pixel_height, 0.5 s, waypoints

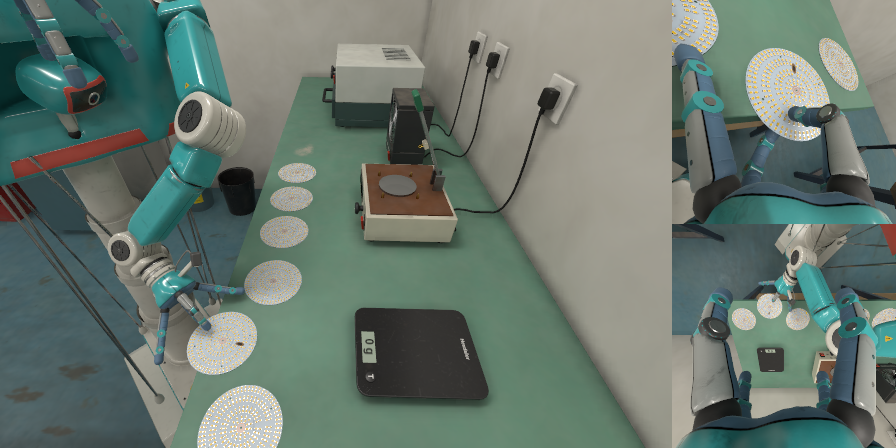R -308 93 386, 0 100 0, 72 0 69, 126, tips 0 -73 123, 72 0 123, 0 72 123, -72 0 123. L -248 558 343, 69 52 -51, 32 -84 -43, 15, tips 0 15 121, 93 0 112, 0 -12 120, -94 0 111. Camera 559, 1 65 76, 100 -1 0

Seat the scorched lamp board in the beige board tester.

R059061466 L205325001500500500494t500495502i503500497m500502503r498500497
